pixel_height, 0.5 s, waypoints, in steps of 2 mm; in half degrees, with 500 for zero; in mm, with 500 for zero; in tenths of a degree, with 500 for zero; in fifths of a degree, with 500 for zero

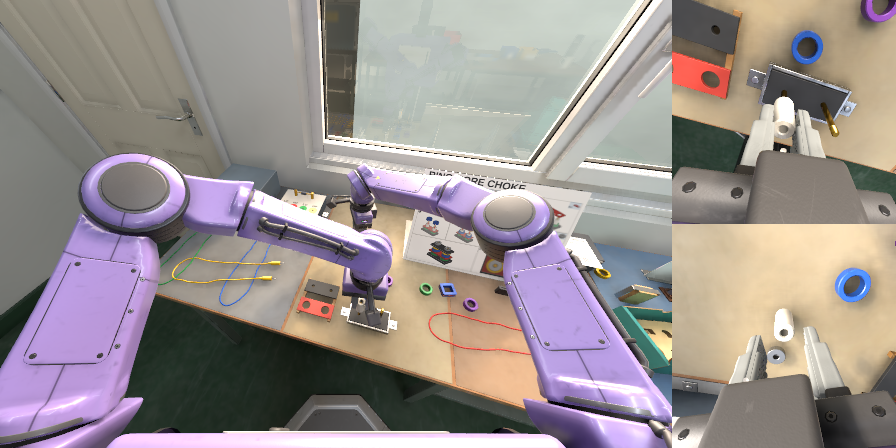R 74 563 483, 0 100 0, 14 0 -99, 39. L 63 548 241, 0 100 0, 99 0 -13, 21. Base. Head 0 47. Camera 1391, 0 73 68, 100 0 0

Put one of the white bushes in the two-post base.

L360304414500500500495 E501500
